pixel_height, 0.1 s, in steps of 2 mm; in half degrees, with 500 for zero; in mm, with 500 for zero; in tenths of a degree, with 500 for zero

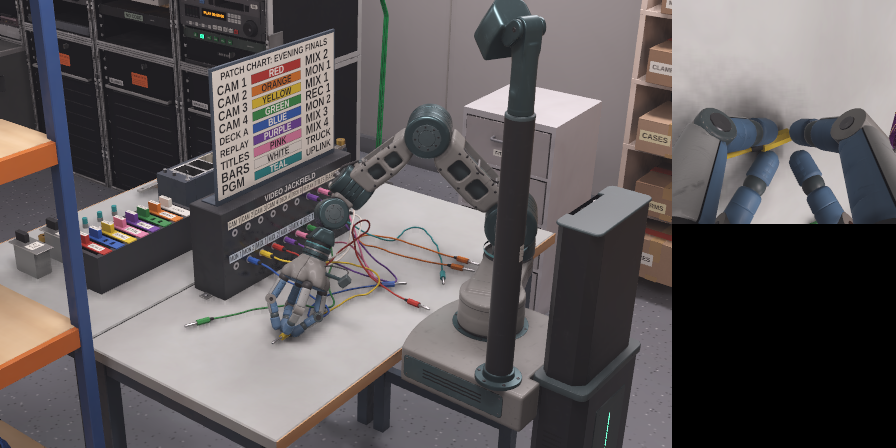R -103 1139 1886, -37 81 -46, -91 -42 -1, 22, tips 0 -21 157, 20 0 157, 0 20 157, -20 0 157. Base. Camera 2016, 0 43 90, 100 0 0

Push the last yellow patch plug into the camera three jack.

R286326438500500500501t500500500i500500500m500500500r500500500 B500500500
